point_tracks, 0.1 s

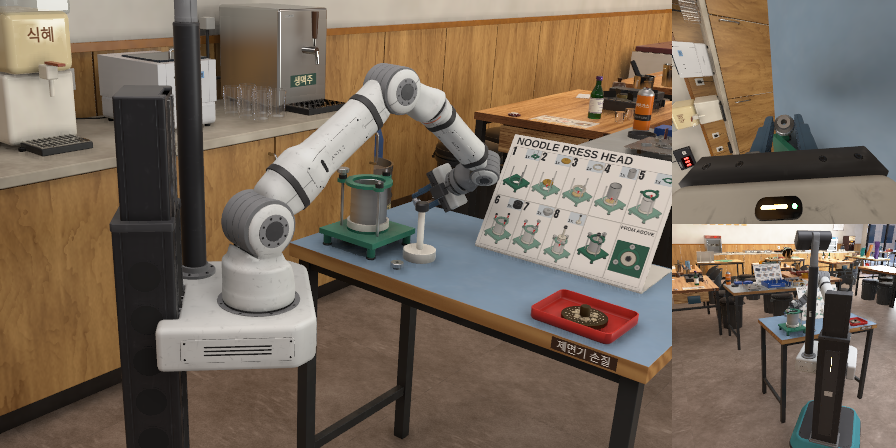R 221 -59 1998, -61 34 72, 44 90 -5, 29. Base. Camera 656, 3 -95 -32
0: (452.9, 183.2, 1.912)
1: (415.5, 192.0, 1.999)
2: (423.8, 208.8, 1.996)
base: (0.000, 0.000, 0.000)

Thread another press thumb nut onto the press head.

0: (451.9, 185.6, 1.916)
1: (419.5, 197.6, 2.010)
2: (420.4, 204.7, 2.004)
